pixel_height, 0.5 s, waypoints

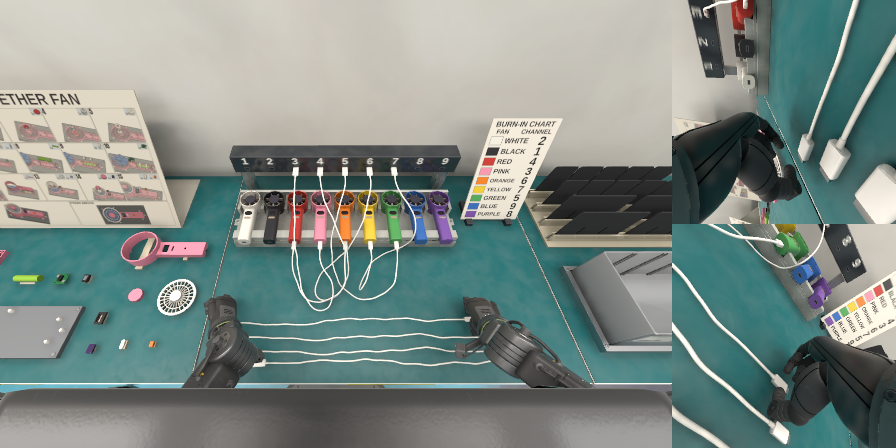R 331 688 179, 21 98 0, 0 0 100, 12, tips 14 22 91, 14 56 92, 5 37 62, -8 34 55, -18 32 50. L -297 677 183, -68 73 3, -4 1 -100, 14, tips 14 -20 91, 14 -58 92, 5 -37 62, -8 -34 55, -18 -33 50. Base. Head 0 56. Camera 696, 0 83 56, 100 0 0

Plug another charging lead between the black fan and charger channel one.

R466319000500500500501t500500500i500499500m500500500r500500500l500500500 L212317002500504500499t500500500i500501500m500500500r500500500l500500499 B500500500
